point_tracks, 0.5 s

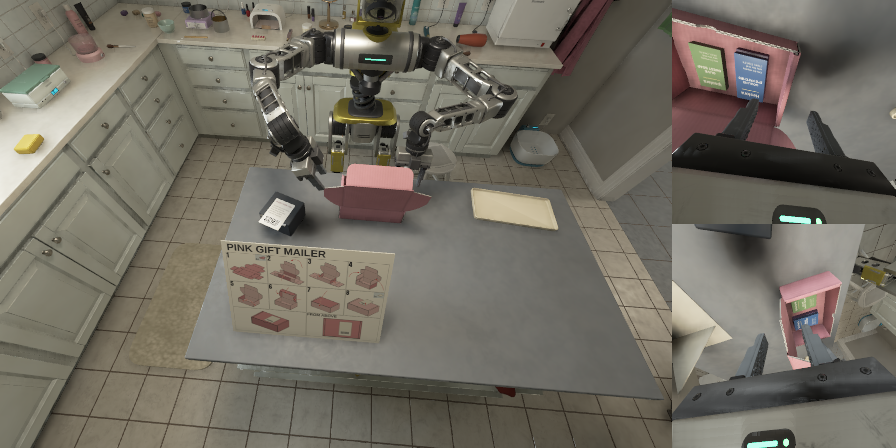R -45 -136 840, 39 44 81, 8 -89 45, 48. L 248 -148 979, -5 72 69, 100 9 -2, 68. Base. Camera 1715, 3 -56 -83
0: (300.6, 151.9, 0.743)
1: (318.9, 187.3, 0.824)
2: (321.3, 168.7, 0.855)
10: (414.3, 149.8, 0.896)
11: (418.5, 181.8, 0.978)
12: (393.2, 179.6, 0.980)
base: (0.000, 0.000, 0.000)

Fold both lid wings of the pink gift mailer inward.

0: (300.5, 151.8, 0.742)
1: (318.9, 187.2, 0.824)
2: (321.3, 168.6, 0.855)
10: (441.3, 141.7, 0.841)
11: (431.5, 178.0, 0.919)
12: (415.6, 167.2, 0.940)
